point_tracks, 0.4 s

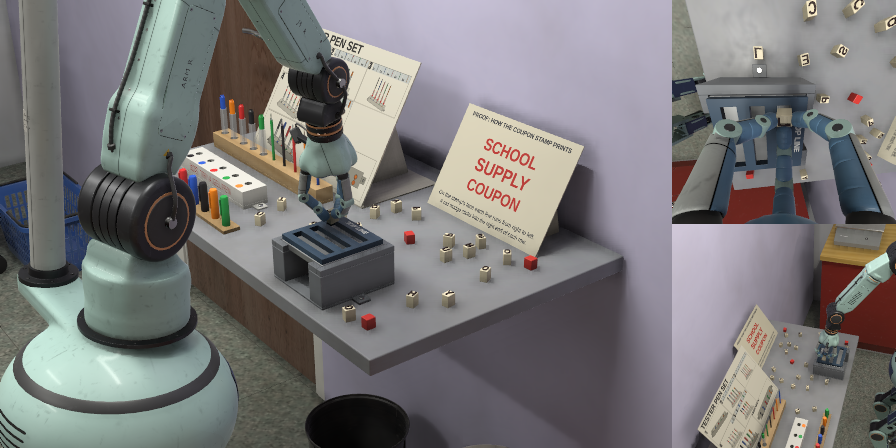R -3 -20 1816, 9 84 54, 99 -14 4, 9, tips 0 -16 146, 15 8 146, -4 2 141. Base. Camera 868, -4 -90 -43
0: (326.1, 149.2, 1.751)
1: (324.7, 212.1, 1.815)
2: (341.6, 209.8, 1.816)
3: (0.000, -0.016, 0.146)
4: (0.015, 0.008, 0.146)
5: (-0.004, 0.002, 0.141)
base: (0.000, 0.000, 0.000)

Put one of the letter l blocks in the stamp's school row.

0: (326.1, 152.1, 1.754)
1: (326.2, 214.7, 1.818)
2: (337.9, 213.3, 1.819)
3: (0.000, -0.003, 0.140)
4: (0.004, -0.007, 0.138)
5: (-0.002, 0.001, 0.140)
